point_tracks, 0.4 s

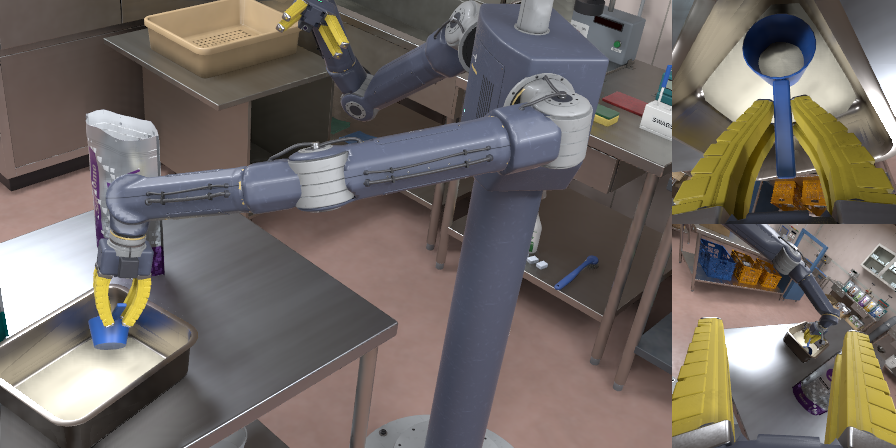R -51 -407 1901, 1 66 -75, -88 -36 -32, 110. L -407 178 1612, -20 92 34, 91 5 42, 14. Camera 1163, 7 -84 -54
0: (312.3, 10.9, 1.990)
1: (337.6, 49.6, 1.922)
2: (285.0, 24.3, 1.880)
10: (123.5, 260.2, 1.571)
11: (124.8, 318.8, 1.619)
12: (106.4, 318.7, 1.605)

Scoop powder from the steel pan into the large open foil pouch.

0: (312.3, 10.9, 1.990)
1: (337.7, 49.6, 1.921)
2: (285.0, 24.4, 1.879)
10: (118.5, 254.2, 1.503)
11: (117.7, 303.3, 1.579)
12: (106.4, 304.0, 1.570)
